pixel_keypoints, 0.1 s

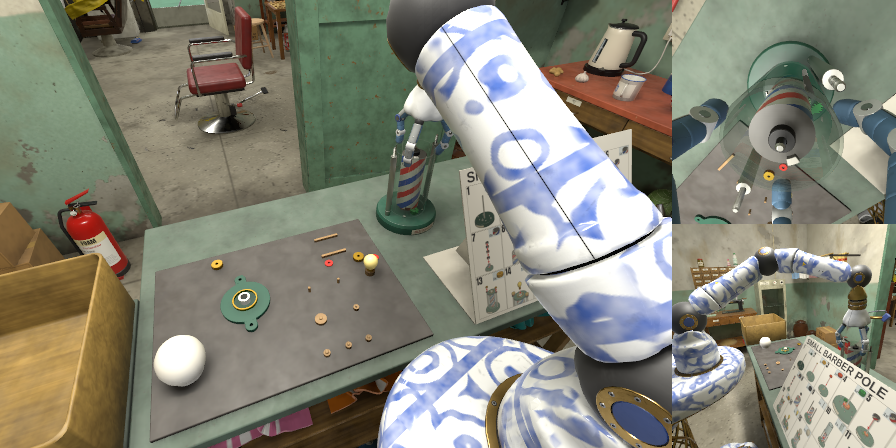R 183 -170 771, -3 69 72, 55 62 -57, 88, tips 0 -56 147, 45 24 147, -44 23 147. Base. Camera 589, -1 -75 -66

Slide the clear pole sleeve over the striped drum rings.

R590315503565375497592405509t500506500i490494499m509494499 B500500500
